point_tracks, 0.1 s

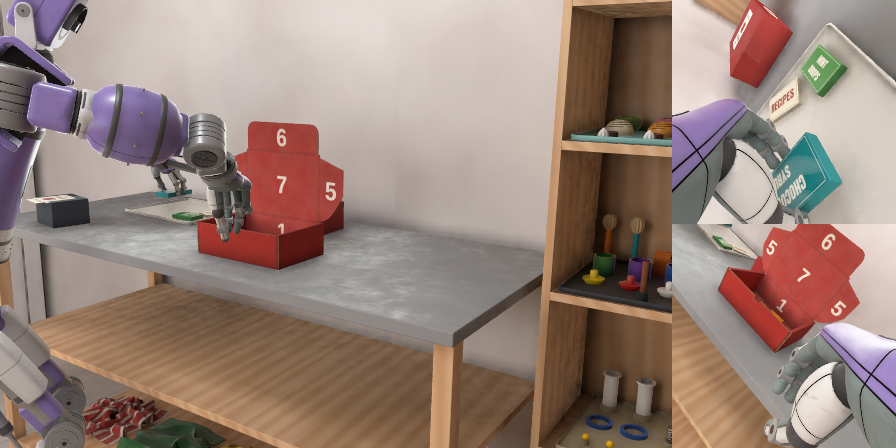R -197 11 1256, 2 93 37, 20 -37 91, 24, tips 15 27 124, 24 67 125, 6 66 125, -10 41 66. L -529 -109 2208, 20 83 52, -87 -9 49, 50, tips 15 -14 125, 24 -78 126, 6 -79 125, -10 -42 56. Base. Camera 433, 1 -98 -21
0: (222.1, 166.3, 1.212)
1: (223.5, 233.6, 1.236)
2: (231.7, 224.6, 1.276)
3: (0.015, 0.027, 0.124)
4: (0.024, 0.067, 0.125)
5: (0.006, 0.066, 0.125)
6: (-0.010, 0.041, 0.066)
10: (158.6, 156.2, 2.146)
11: (163.0, 188.3, 2.225)
12: (179.2, 189.8, 2.191)
13: (0.015, -0.014, 0.125)
14: (0.024, -0.078, 0.126)
15: (0.006, -0.079, 0.125)
16: (-0.010, -0.042, 0.056)
base: (0.000, 0.000, 0.000)

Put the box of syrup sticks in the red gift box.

0: (222.0, 166.5, 1.211)
1: (223.4, 233.7, 1.236)
2: (231.6, 224.8, 1.276)
10: (159.3, 140.2, 2.107)
11: (165.1, 173.6, 2.182)
12: (178.3, 174.7, 2.156)
13: (0.015, -0.028, 0.123)
14: (0.023, -0.070, 0.125)
15: (0.006, -0.072, 0.124)
